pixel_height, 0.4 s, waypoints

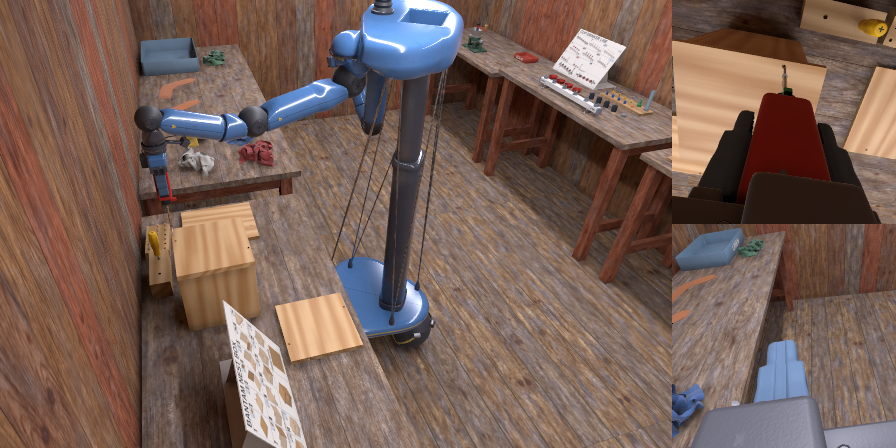R -19 828 2483, -42 27 87, 90 0 44, 0. L -517 827 1296, -1 100 -1, -31 0 95, 46. Base. Camera 1300, 1 60 80, 100 -2 0

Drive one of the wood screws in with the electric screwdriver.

R329059472500500500500 L162188467500500500490 B500501500
